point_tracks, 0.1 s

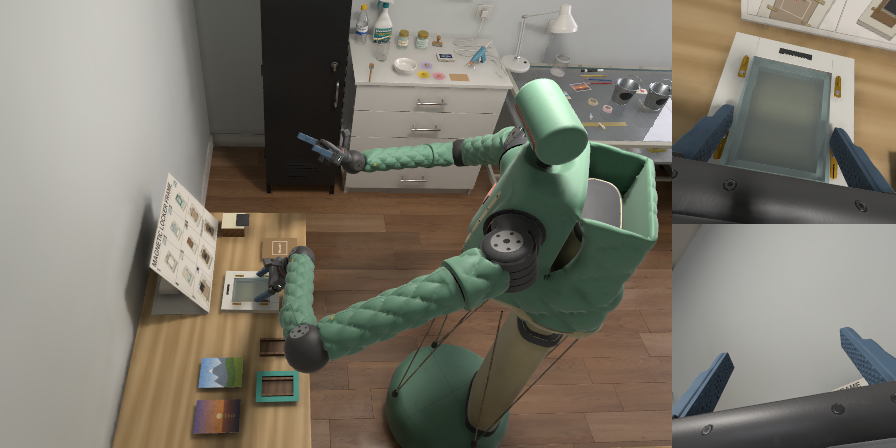R -94 -279 1864, -75 -25 -61, -46 -46 76, 110. L -266 216 1894, -73 48 48, -3 -72 69, 99. Camera 1609, 7 -67 -74
0: (333.9, 153.0, 1.938)
1: (315.9, 148.2, 1.815)
2: (299.7, 134.9, 1.913)
10: (282.1, 269.9, 1.837)
11: (259.5, 271.8, 1.935)
12: (257.1, 299.3, 1.853)

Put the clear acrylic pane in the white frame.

0: (333.8, 153.0, 1.938)
1: (315.9, 148.1, 1.815)
2: (299.7, 134.9, 1.913)
10: (281.5, 269.9, 1.838)
11: (259.0, 272.1, 1.935)
12: (256.7, 298.5, 1.857)
